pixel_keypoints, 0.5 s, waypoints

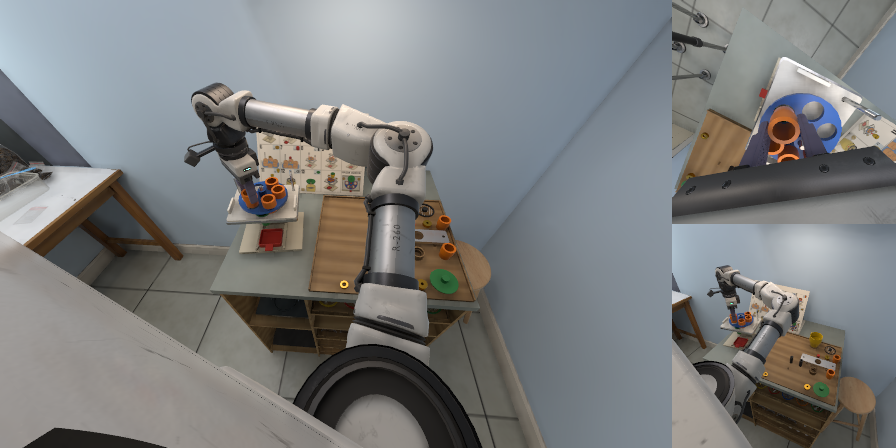R -233 -80 601, 0 67 74, -66 -56 50, 38. Base. Camera 1398, 0 -67 -74

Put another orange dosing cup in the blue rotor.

R399400514418465516410452508 B500500500
